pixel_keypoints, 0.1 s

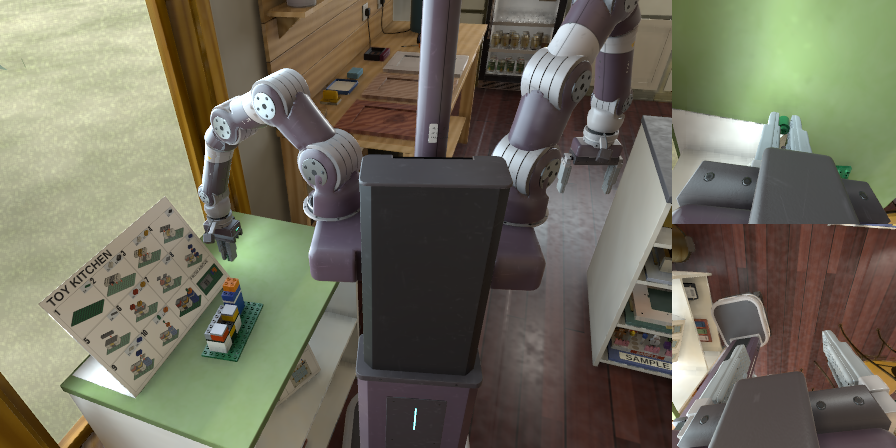R 603 -91 1137, 5 80 60, 99 3 -13, 94. L -316 92 1386, 5 80 60, 94 17 -30, 14. Base. Camera 945, -5 -80 -60

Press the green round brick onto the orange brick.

R760377499720442500770444500 L387494463399545466393544463 B500500500
